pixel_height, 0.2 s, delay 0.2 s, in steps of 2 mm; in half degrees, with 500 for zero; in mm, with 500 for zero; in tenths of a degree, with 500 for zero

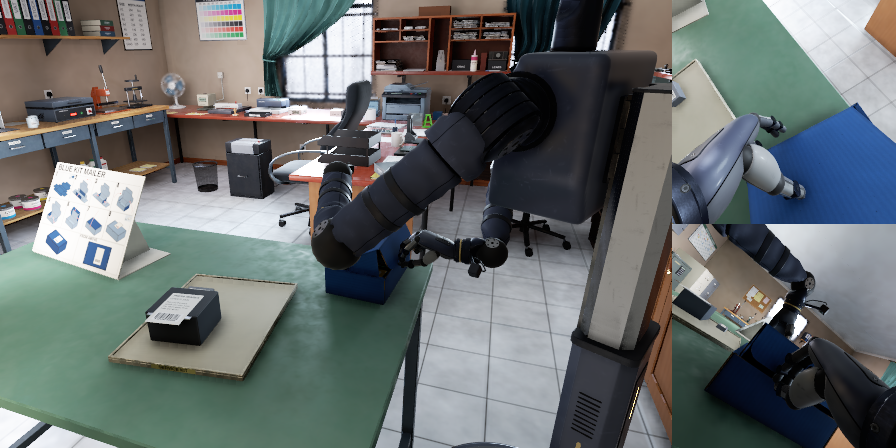R 163 518 1035, -71 66 27, -62 -76 22, 0, tips 15 37 123, 23 46 123, 5 44 121, -10 41 60, -21 40 54. L 23 503 1101, 53 85 4, 80 -48 -37, 87, tips 15 3 125, 24 -99 125, 6 -99 125, -10 -40 66, -22 -39 60. Base. Camera 1425, -1 37 93, 100 1 0

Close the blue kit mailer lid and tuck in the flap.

R400257457501500504500t499503500i502507503m499508504r500500500l500500500 L349251453501500506487t497489501i500501501m500500500r500500500l500500500 B500500500
